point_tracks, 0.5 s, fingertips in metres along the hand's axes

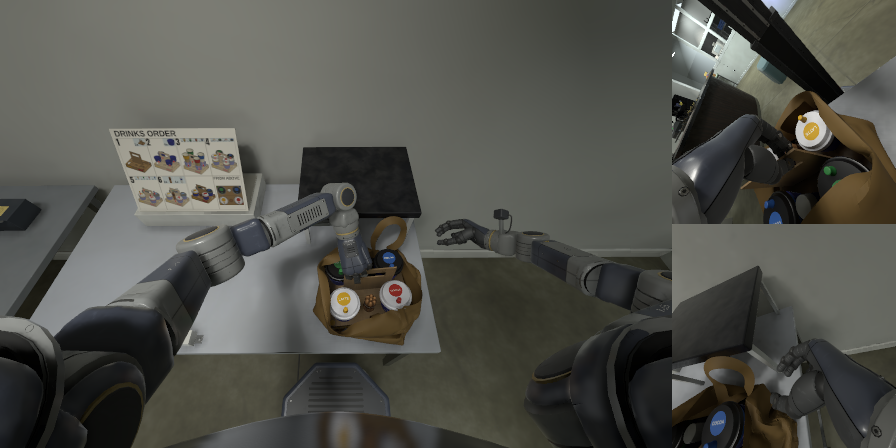R 332 40 816, -82 30 49, 24 -60 77, 32, tips 15 23 124, 24 70 125, 6 71 125, -10 40 66, -21 39 59. L 51 138 729, 21 52 83, -15 -82 55, 0, tips 16 -40 124, 26 -52 125, 7 -53 126, -10 -43 56, -22 -42 51. Base. Head 0 56. Camera 881, 0 -56 -83
0: (481.5, 224.3, 0.758)
1: (440.6, 241.1, 0.796)
2: (439.4, 230.6, 0.836)
3 thumb: (0.015, 0.023, 0.124)
4 index: (0.024, 0.070, 0.125)
5 middle: (0.006, 0.071, 0.125)
6 ring: (-0.010, 0.040, 0.066)
7 little: (-0.021, 0.039, 0.059)
10: (345.4, 254.3, 0.630)
11: (352.3, 268.7, 0.735)
12: (353.6, 275.3, 0.724)
13 thumb: (0.016, -0.040, 0.124)
14 index: (0.026, -0.052, 0.125)
15 middle: (0.007, -0.053, 0.126)
16 ring: (-0.010, -0.043, 0.056)
17 little: (-0.022, -0.042, 0.051)
base: (0.000, 0.000, 0.000)
head: (0.000, 0.978)

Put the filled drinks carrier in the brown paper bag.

0: (459.9, 235.8, 0.792)
1: (418.5, 242.0, 0.827)
2: (420.7, 235.2, 0.870)
7 little: (-0.021, 0.039, 0.060)
10: (345.3, 254.1, 0.628)
11: (352.2, 268.5, 0.734)
12: (353.5, 275.1, 0.723)
13 thumb: (0.023, -0.076, 0.103)
14 index: (0.018, -0.034, 0.116)
15 middle: (0.004, -0.033, 0.113)
17 little: (-0.021, -0.041, 0.052)
